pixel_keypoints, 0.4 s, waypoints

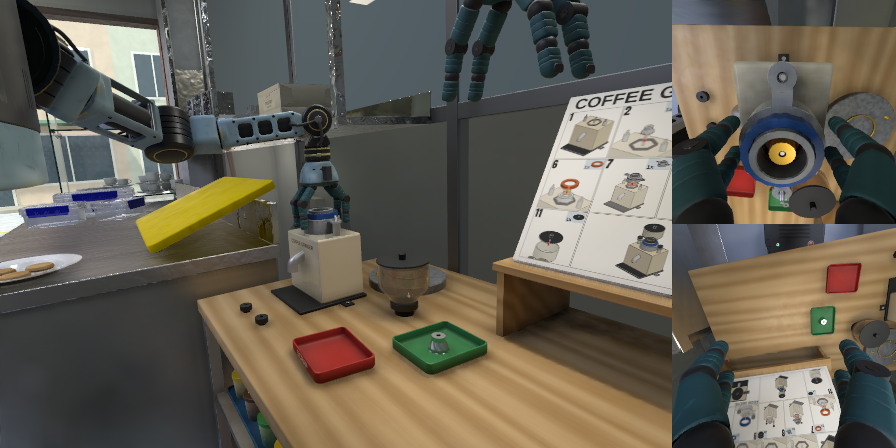R 171 -147 379, 6 98 18, -36 -15 92, 112, tips 19 -66 131, 19 66 131, -19 66 131, -19 -66 131. L -33 -10 877, 6 98 18, 86 -15 49, 91, tips 19 54 131, 19 -54 131, -19 -54 131, -19 54 131. Base. Camera 324, -6 -98 -18

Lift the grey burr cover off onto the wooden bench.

R671111500727257500625299500 L481414500501488494468496507t500488500i500513500m500512500r500487500 B500500500
